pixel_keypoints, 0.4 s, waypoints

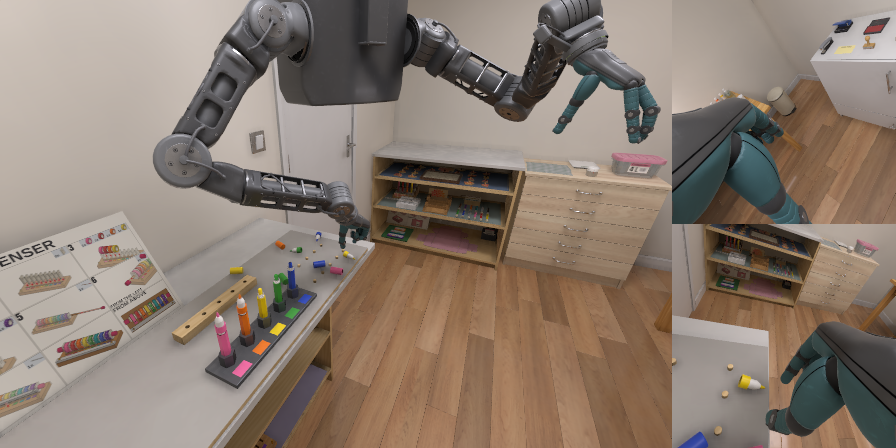R 41 57 945, -16 79 59, 74 -29 60, 21, tips 15 22 124, 15 72 125, 7 43 74, -10 40 66. L 475 -170 554, 1 90 43, -56 -35 75, 96, tips 15 12 123, 21 -106 124, 4 -106 125, -13 -107 122. Base. Camera 570, -1 -90 -43

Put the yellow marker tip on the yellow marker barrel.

R531484550514528550520521547t500499500i500500500m500500500r500500499 L782250500
